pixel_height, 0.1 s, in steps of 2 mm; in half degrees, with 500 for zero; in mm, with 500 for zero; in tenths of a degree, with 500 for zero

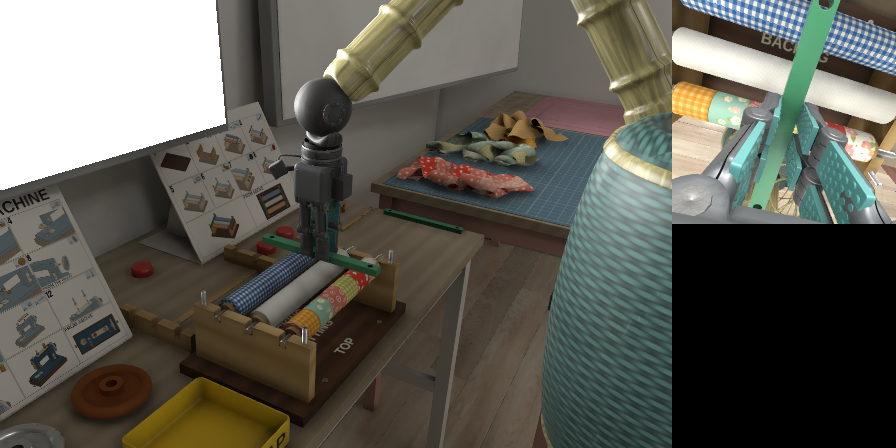R -8 452 916, 1 100 0, 49 -1 87, 16. Base. Camera 1394, 2 41 91, 100 -4 0

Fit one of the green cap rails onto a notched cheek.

R301256471499500501493
